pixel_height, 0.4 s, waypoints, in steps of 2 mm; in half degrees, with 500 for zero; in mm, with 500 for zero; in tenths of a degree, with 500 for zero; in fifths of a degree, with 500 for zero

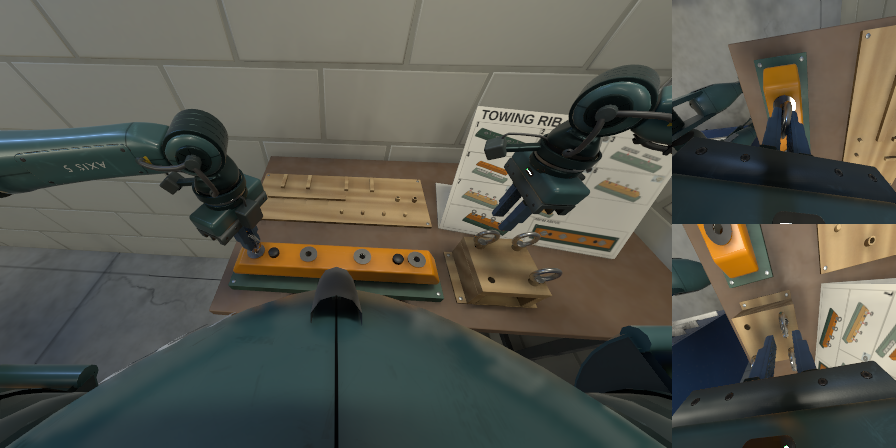R 316 324 268, 0 100 0, 7 0 100, 24. L -166 362 242, 0 100 0, 42 0 91, 9. Base. Head 0 52. Camera 1337, 0 79 62, 100 0 0

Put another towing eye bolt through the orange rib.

R494227491 L249239488501570500491 B500500500 E501500
